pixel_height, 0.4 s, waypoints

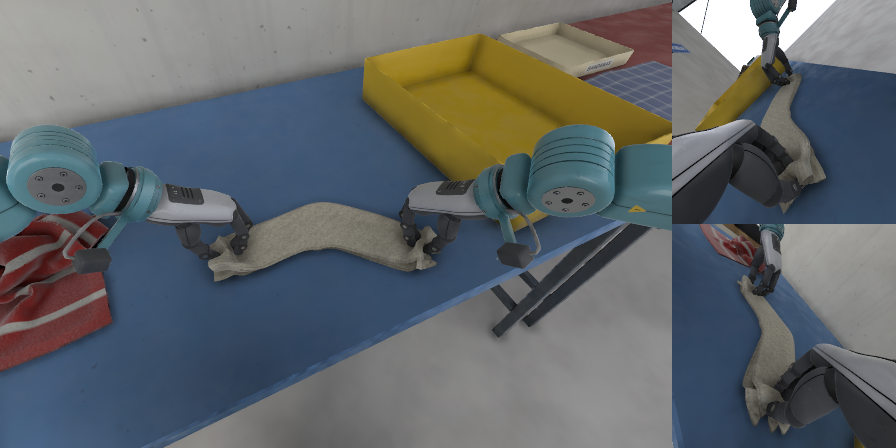R 131 391 294, -4 100 2, -77 -4 64, 11, tips 16 30 125, 21 56 126, 4 57 125. L -167 390 276, 3 100 2, -88 4 -47, 18, tips 15 -28 124, 21 -62 125, 4 -61 125. Base. Head 0 50. Camera 408, 0 77 64, 100 0 0

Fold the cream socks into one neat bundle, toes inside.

R417240014500500500489t499508499i500491499m500492500 L228250013500500500488t501495500i500507500m500508500 B500500500
